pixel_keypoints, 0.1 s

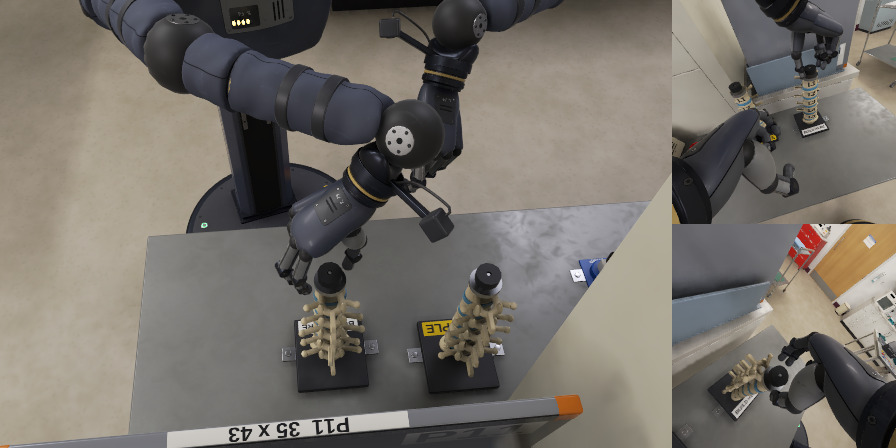R -13 62 778, -1 57 82, -91 33 -24, 47, tips 13 15 124, 24 77 125, 6 77 125, -10 41 63, -21 39 59. L 89 -79 904, -42 57 71, -16 -81 56, 31, tips 16 -15 108, 16 -79 108, 6 -44 74, -10 -40 66, -21 -39 59. Base. Camera 926, 1 -57 -82

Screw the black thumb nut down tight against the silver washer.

R488488500511557500466583501t502501501i500500500m500501500r500500502l500500500 L602334499554398501563440498t500500500i500500500m500500500r500500500l500500499 B500500500
